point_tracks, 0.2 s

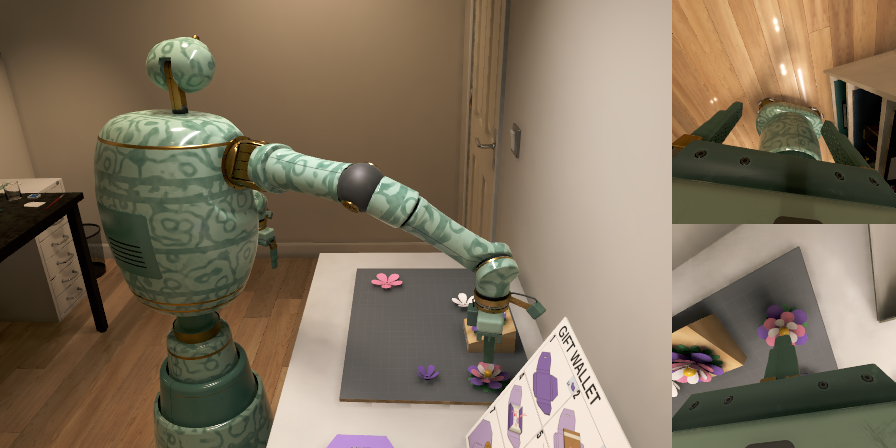R 310 269 1152, 6 91 41, -29 40 -87, 0. L -253 123 1907, 5 92 40, 82 19 -54, 110. Base. Camera 1611, -5 -92 -40
0: (490.6, 304.7, 1.104)
1: (487.9, 352.2, 1.161)
2: (487.3, 358.1, 1.144)
10: (256.1, 226.9, 1.859)
11: (274.6, 263.9, 1.871)
12: (245.7, 255.3, 1.942)
base: (0.000, 0.000, 0.000)

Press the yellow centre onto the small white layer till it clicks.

0: (483.2, 287.3, 1.097)
1: (481.5, 330.3, 1.172)
2: (479.5, 347.5, 1.120)
10: (256.0, 226.9, 1.859)
11: (274.5, 263.9, 1.872)
12: (245.6, 255.3, 1.942)
